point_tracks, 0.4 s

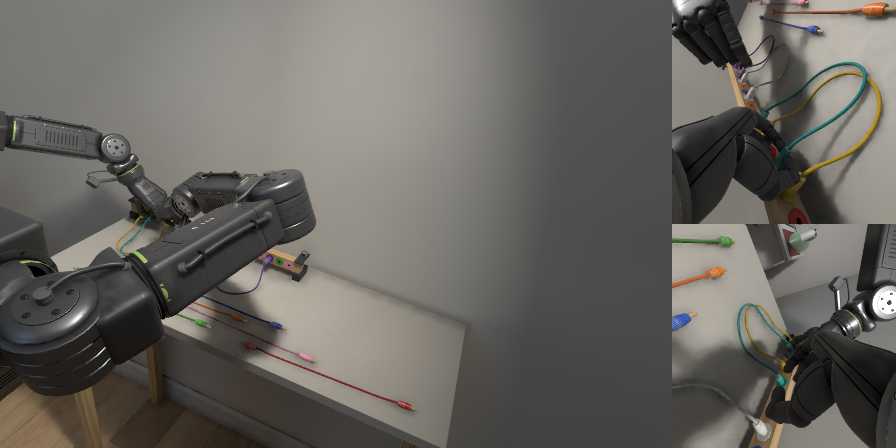R -371 10 1009, 0 53 85, -92 -34 21, 10, tips 14 23 90, 14 56 91, 5 37 62, -9 34 55, -18 33 50. L -477 -11 1104, -16 69 71, -90 -40 19, 0, tips 17 -31 89, 16 -48 92, 6 -38 53, -8 -36 47, -19 -35 43. Base. Camera 647, 16 -85 -50
0: (161.2, 197.8, 0.907)
1: (184.1, 229.4, 1.006)
2: (173.4, 225.0, 1.012)
3: (0.014, 0.023, 0.090)
4: (0.014, 0.056, 0.091)
5: (0.005, 0.037, 0.062)
6: (-0.009, 0.034, 0.055)
7: (-0.018, 0.033, 0.050)
10: (143.9, 184.2, 1.019)
11: (148.1, 217.4, 1.106)
12: (154.4, 220.4, 1.102)
13: (0.017, -0.031, 0.089)
14: (0.016, -0.048, 0.092)
15: (0.006, -0.038, 0.053)
16: (-0.008, -0.036, 0.047)
17: (-0.019, -0.035, 0.043)
base: (0.000, 0.000, 0.000)

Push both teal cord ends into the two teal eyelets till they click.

0: (161.6, 197.8, 0.909)
1: (184.4, 229.4, 1.007)
2: (173.7, 225.0, 1.013)
5: (0.005, 0.037, 0.063)
6: (-0.008, 0.033, 0.055)
7: (-0.018, 0.033, 0.049)
10: (143.4, 184.4, 1.019)
11: (147.4, 217.3, 1.107)
12: (154.4, 220.7, 1.103)
13: (0.017, -0.028, 0.090)
14: (0.015, -0.049, 0.092)
15: (0.006, -0.038, 0.054)
16: (-0.009, -0.036, 0.048)
17: (-0.018, -0.035, 0.043)
